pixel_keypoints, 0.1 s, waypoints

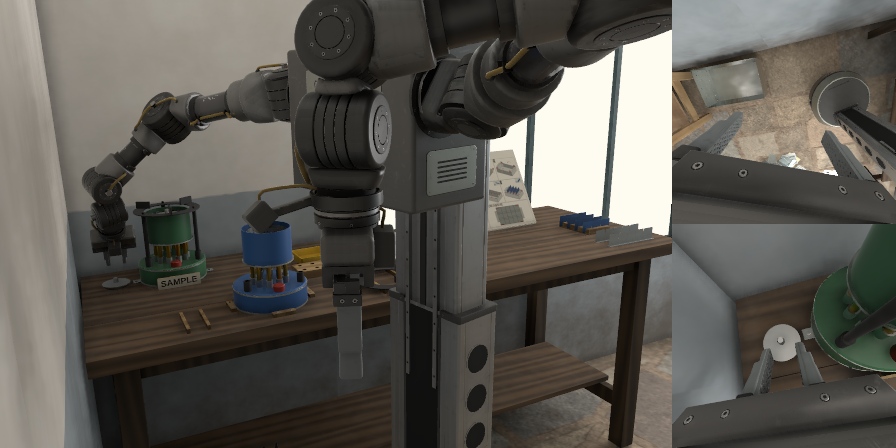R -618 100 1664, -20 63 75, 93 -13 35, 32. L 15 114 599, 3 97 25, 2 -25 97, 110. Base. Camera 582, -3 -97 -25

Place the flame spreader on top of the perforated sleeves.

R274524519271561522290558519 L511495499 B500500500
